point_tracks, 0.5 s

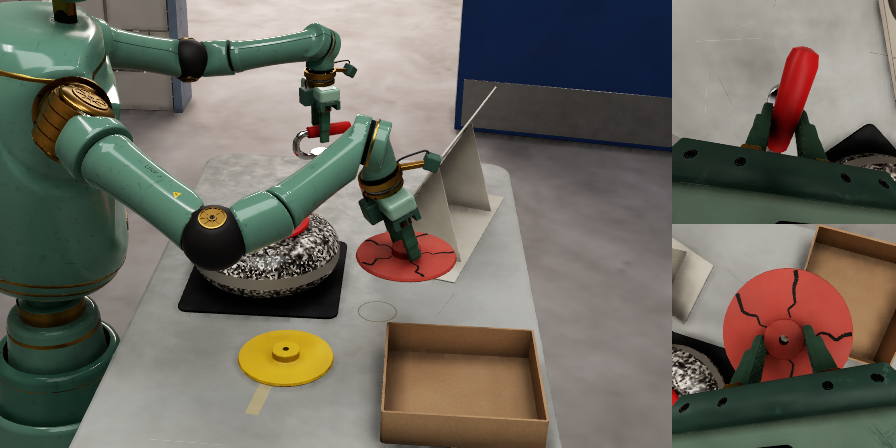R 114 34 1634, 31 76 57, 41 43 -80, 45. L -34 -201 2239, 1 89 45, 43 40 -81, 28. Base. Camera 990, 1 -89 -46
0: (383.6, 186.7, 1.566)
1: (395.3, 235.1, 1.661)
2: (413.9, 253.0, 1.608)
10: (319.2, 82.2, 2.185)
11: (324.4, 136.9, 2.220)
12: (315.6, 129.8, 2.258)
base: (0.000, 0.000, 0.000)

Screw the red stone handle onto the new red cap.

0: (383.3, 186.5, 1.566)
1: (396.4, 236.2, 1.656)
2: (412.2, 251.3, 1.612)
10: (307.4, 64.6, 2.077)
11: (309.7, 120.4, 2.122)
12: (306.0, 117.4, 2.139)
